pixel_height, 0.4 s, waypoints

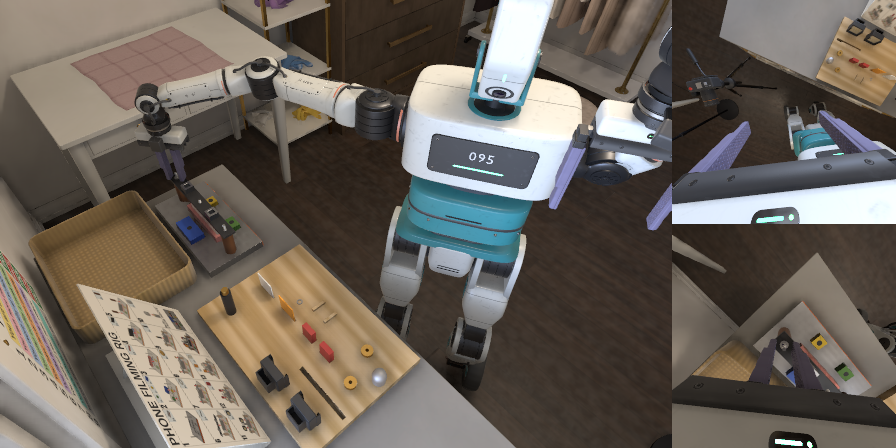R -478 930 1028, 0 100 0, 98 0 -17, 29. L 398 516 490, 0 100 0, -95 0 32, 128. Base. Camera 1052, -1 75 67, 100 1 0

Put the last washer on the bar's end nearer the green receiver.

R172165159
